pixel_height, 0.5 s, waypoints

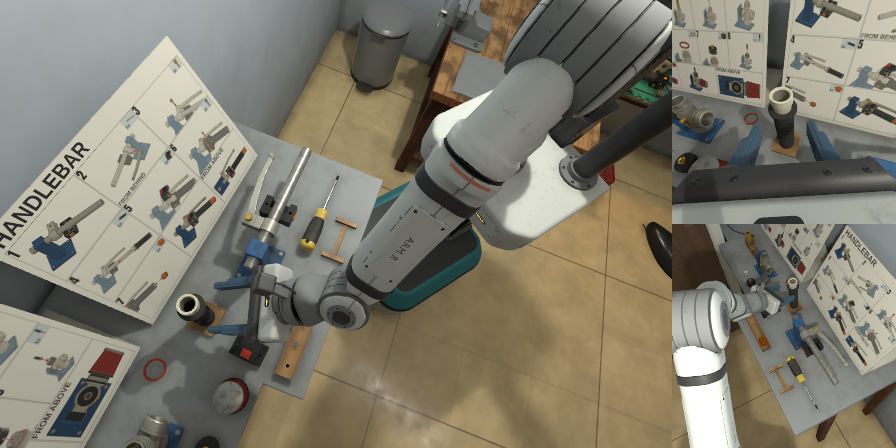R -108 613 97, -85 53 1, 0 -1 100, 58. Camera 745, 12 92 38, 99 -13 0

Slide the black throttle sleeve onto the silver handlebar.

R191310087499500500500
